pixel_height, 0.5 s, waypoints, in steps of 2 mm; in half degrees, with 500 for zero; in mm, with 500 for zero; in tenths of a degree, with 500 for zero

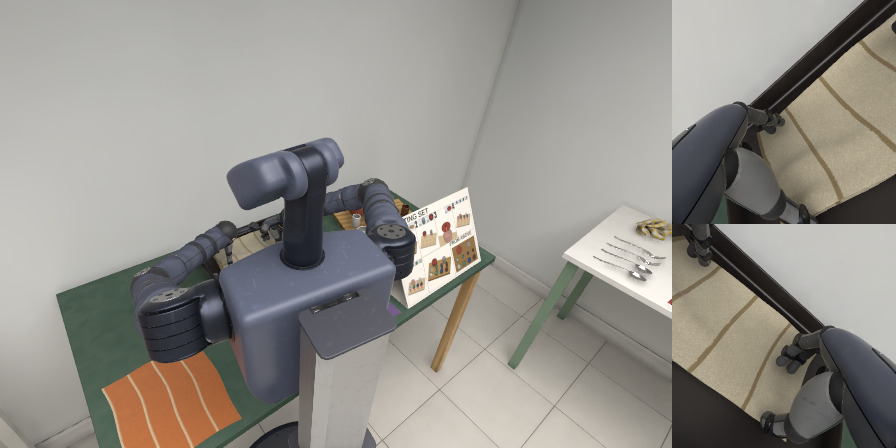R -184 939 1127, -3 100 3, -68 -4 73, 52, tips 15 13 124, 24 80 126, 7 80 126, -10 40 66, -22 39 59. L -342 941 1035, -1 100 2, 54 2 -84, 96, tips 15 12 123, 24 -106 124, 6 -106 126, -10 -40 66, -22 -39 60. Base. Camera 1760, 4 59 80, 100 -7 0

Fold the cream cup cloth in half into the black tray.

R269235429500500500511t500494500i500505500m500505500r500500500l500500499 L222248429498501499469t499480502i500521501m500520500r500500500l500500500 B500500500
